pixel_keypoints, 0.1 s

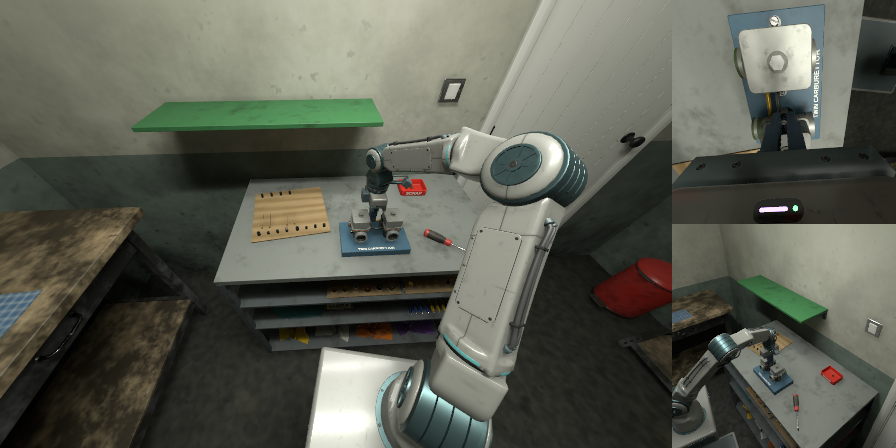R 126 -26 777, 0 70 72, 5 72 -70, 7. Camera 672, 0 -69 -72

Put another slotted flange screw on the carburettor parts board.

R541440483535480481536484490
